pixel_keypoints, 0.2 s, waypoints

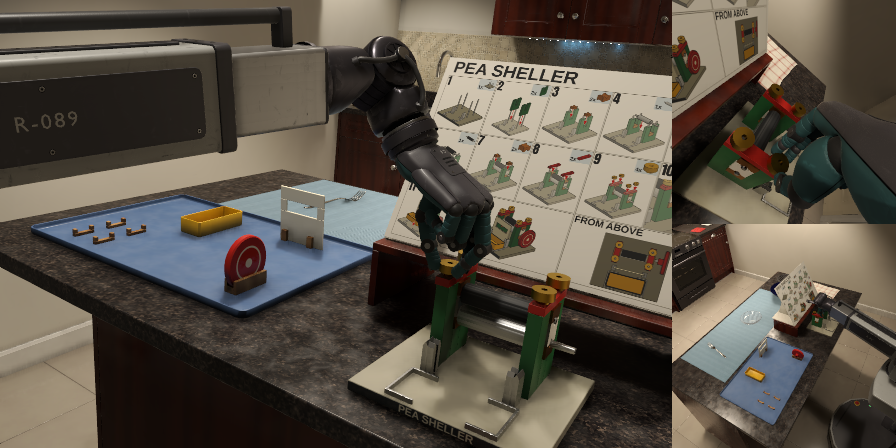R 133 44 714, -7 95 30, 80 23 -55, 14, tips 7 32 121, 25 61 123, 6 62 122, -8 28 64, -17 31 56. Base. Camera 381, 7 -95 -29

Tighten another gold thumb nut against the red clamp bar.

R628404501605551496621558506t501502499i499498499m500499499r500500501l500500501 B500500500
